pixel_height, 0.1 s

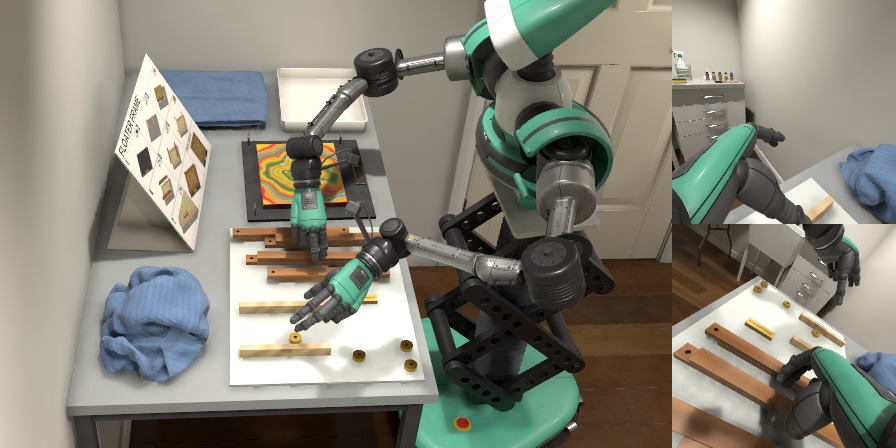R 47 1247 1452, 11 99 1, 7 0 -100, 34, tips 15 22 124, 24 71 125, 6 72 125, -10 40 66, -22 39 59. L 19 1148 1158, -74 67 -9, 16 30 94, 96, tips 15 12 123, 24 -106 124, 6 -106 126, -10 -40 67, -21 -39 59. Base. Camera 1300, 4 63 78, 100 -7 0

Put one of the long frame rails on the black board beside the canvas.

R317248045500500500496t499500500i500501500m500499500r499500500l501500500 L303307152500500500499t500500500i500500500m500500500r500500500l500500501 B500500500
